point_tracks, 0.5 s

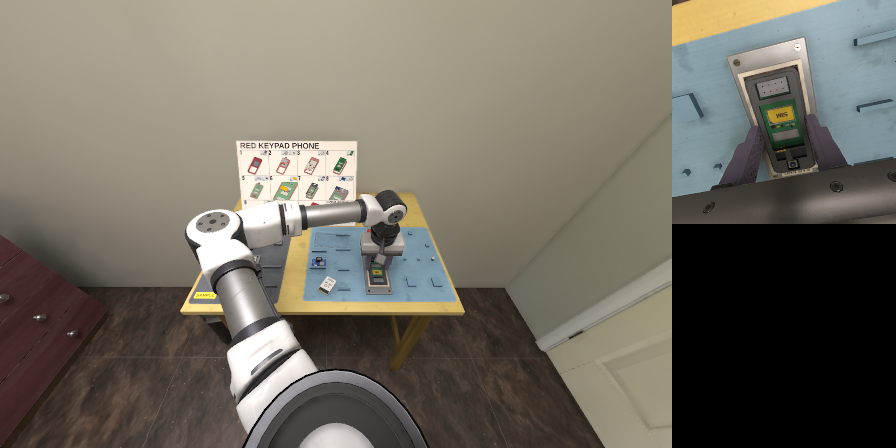R 124 125 676, 0 73 68, -100 0 0, 46. Base. Head 0 43. Camera 584, 0 -73 -68
0: (381.7, 237.0, 0.595)
1: (387.0, 264.5, 0.676)
2: (365.2, 264.4, 0.676)
base: (0.000, 0.000, 0.000)
head: (0.000, 0.751)

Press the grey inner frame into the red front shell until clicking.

0: (381.7, 237.4, 0.595)
1: (389.4, 264.8, 0.677)
2: (362.7, 264.6, 0.677)
